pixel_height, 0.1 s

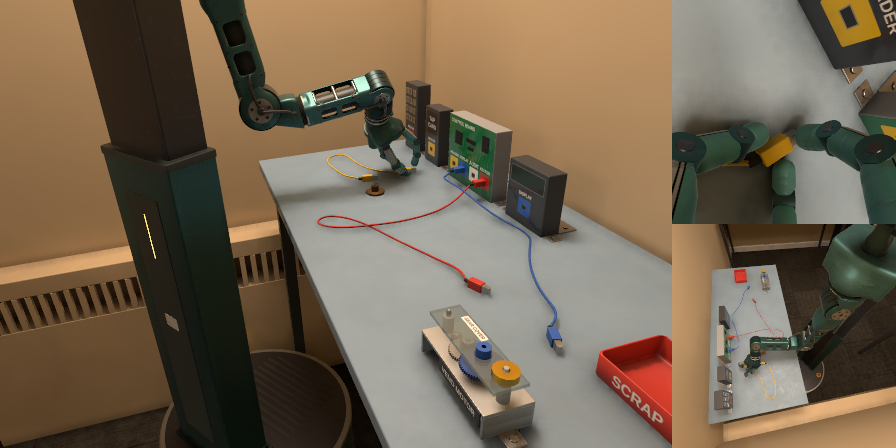R 157 439 1203, 52 85 10, 59 -27 -76, 25, tips 0 -22 152, 16 9 151, -19 11 152. Base. Camera 461, -3 44 90, 100 6 0

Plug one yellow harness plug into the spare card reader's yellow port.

R406165022500500500503t500500500i503502501m499501500 B500500500
